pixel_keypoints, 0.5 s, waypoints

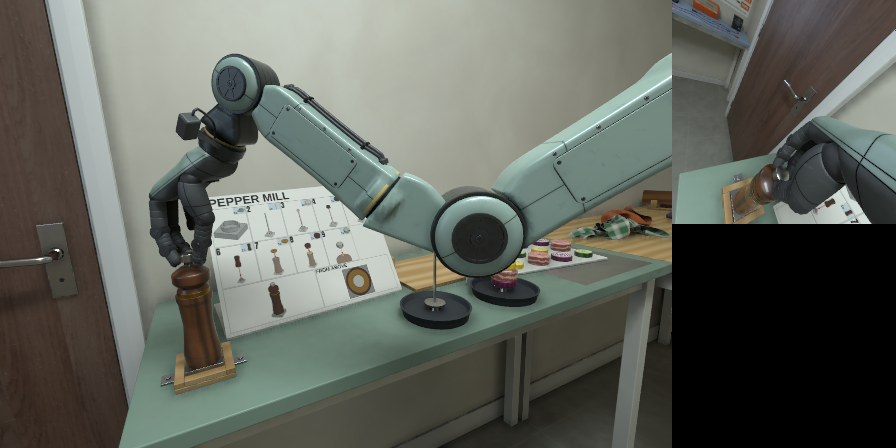R -226 46 503, 5 98 17, -92 -2 40, 12, tips 18 39 148, 32 72 150, 7 68 149, -13 52 68. Base. Camera 325, -6 -98 -19

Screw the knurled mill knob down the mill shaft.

R341433498353552494354548508t506530488i495482493m500487494r500499500 B500500500
